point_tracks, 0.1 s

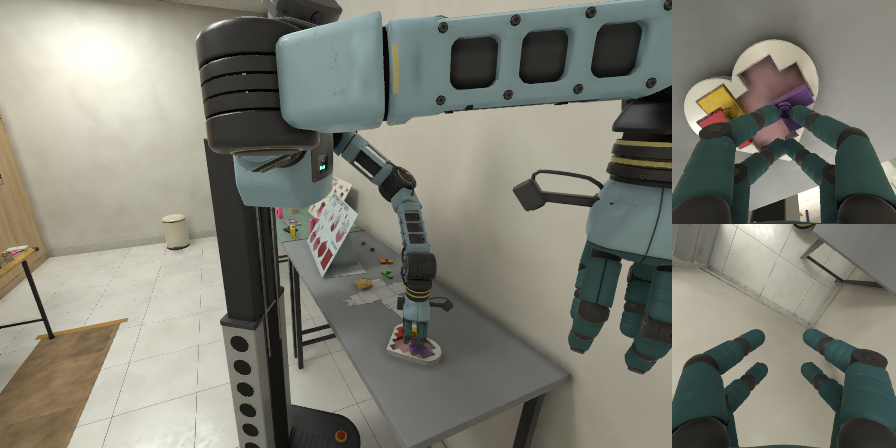R 240 94 269, 1 95 32, 61 -26 75, 34, tips 19 -25 131, 19 25 131, -19 25 131, -19 -24 131. L 210 313 829, 0 95 32, -16 32 -93, 9, tips 19 13 130, 19 -12 131, -19 -4 130, -19 6 130. Base. Camera 615, 0 -95 -32
0: (650.3, 197.1, 0.230)
1: (608.3, 346.1, 0.249)
2: (605.0, 314.5, 0.289)
3: (0.019, -0.025, 0.131)
4: (0.019, 0.025, 0.131)
5: (-0.019, 0.025, 0.131)
6: (-0.019, -0.024, 0.131)
10: (415.7, 299.6, 0.790)
11: (412.5, 341.4, 0.815)
12: (411.7, 334.1, 0.842)
13: (0.019, 0.013, 0.130)
14: (0.019, -0.012, 0.131)
15: (-0.019, -0.004, 0.130)
16: (-0.019, 0.006, 0.130)
base: (0.000, 0.000, 0.000)

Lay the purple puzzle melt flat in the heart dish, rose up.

0: (650.0, 196.8, 0.231)
1: (608.1, 345.9, 0.249)
2: (604.8, 314.1, 0.289)
6: (-0.019, -0.025, 0.130)
10: (416.5, 301.4, 0.792)
11: (412.8, 341.9, 0.821)
12: (412.1, 336.9, 0.840)
13: (0.019, 0.000, 0.125)
14: (0.019, 0.009, 0.121)
15: (-0.019, 0.014, 0.119)
16: (-0.019, -0.012, 0.120)
